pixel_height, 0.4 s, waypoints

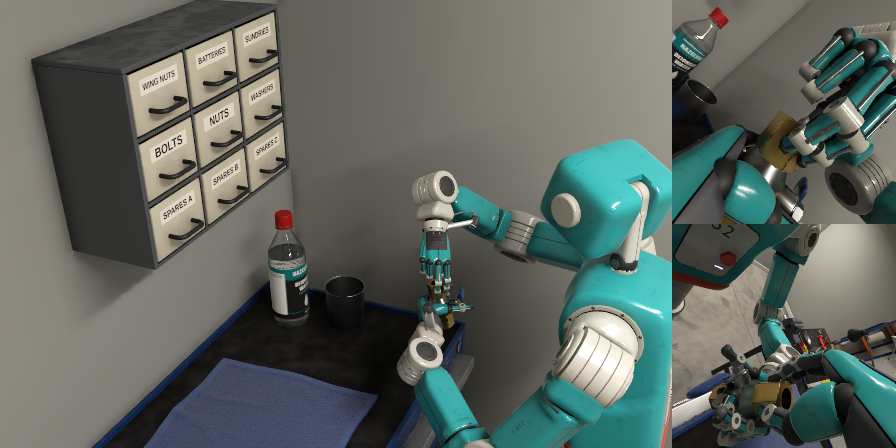R 144 721 1166, -4 99 -10, -5 -10 -99, 16, tips 10 17 82, 17 40 82, 4 46 83, -7 28 37, -15 28 33. L 167 744 1187, 80 -27 53, 53 -7 -84, 36, tips -3 13 77, 15 -39 84, 3 -26 64, -5 -17 59, -12 -21 61. Camera 945, -2 46 89, 100 4 0

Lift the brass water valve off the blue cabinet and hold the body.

R439285224500500500508t499495500i500505500m498506500r500500500l500500500 L452289201500500500485t496499499i499508498m500504492r501504489l502503494
